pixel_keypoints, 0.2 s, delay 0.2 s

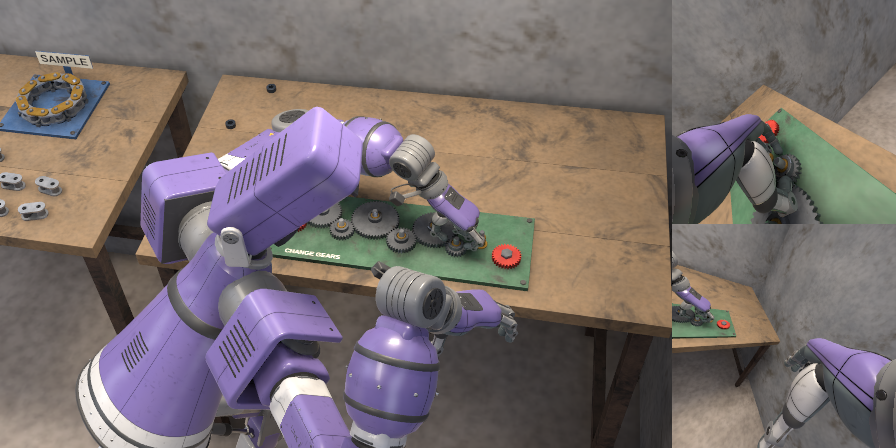R 193 174 1289, 6 67 74, 88 -38 27, 96, tips 15 -12 123, 21 106 124, 4 106 125, -13 107 122. L 245 43 1777, 6 67 74, -90 -29 33, 21, tips 15 -23 107, 18 -72 109, 6 -45 64, -10 -43 56. Base. Camera 1390, -6 -67 -74

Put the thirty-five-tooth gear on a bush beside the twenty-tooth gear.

R632599500 L614447490602503491624513489t501505500i499496499m500501510r500502508 B500500500
